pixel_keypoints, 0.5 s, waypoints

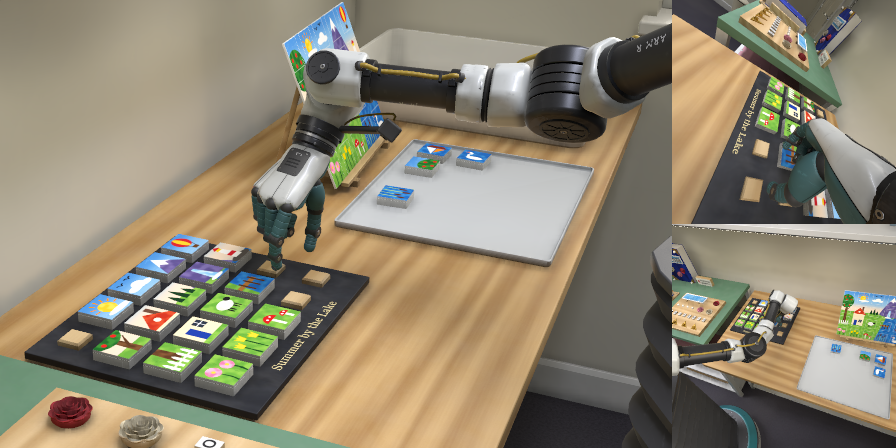R -56 37 1394, -3 91 41, -60 31 -74, 35, tips 15 12 124, 15 82 126, 7 43 74, -10 40 66, -22 39 60. Base. Camera 686, 3 -91 -42

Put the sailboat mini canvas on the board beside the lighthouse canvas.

R463413502474526504447549501t500501500i500501500m500500499r500500500l500500500 B500500501
